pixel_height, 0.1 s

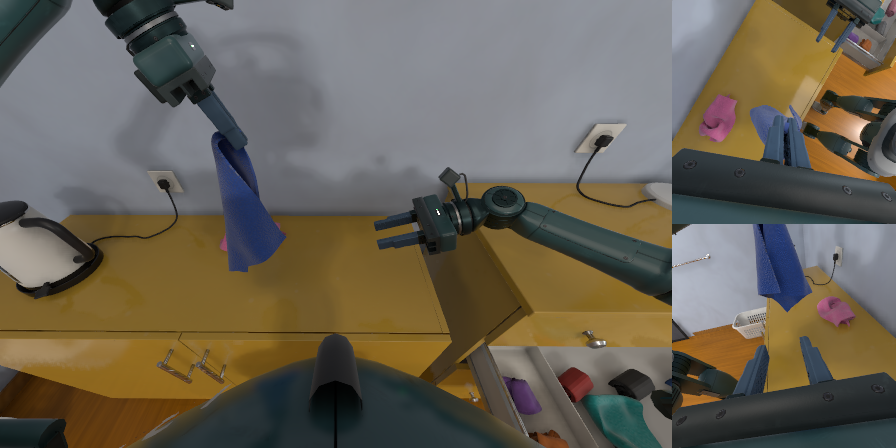R 92 318 311, -95 33 1, 1 -1 100, 40. L -147 134 331, 37 92 10, 30 -1 -95, 4. Base. Head 0 43. Camera 799, 0 68 73, 100 0 0

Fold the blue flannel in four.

R378232481500500500500 L236137664506514502496 B500500500 E500500
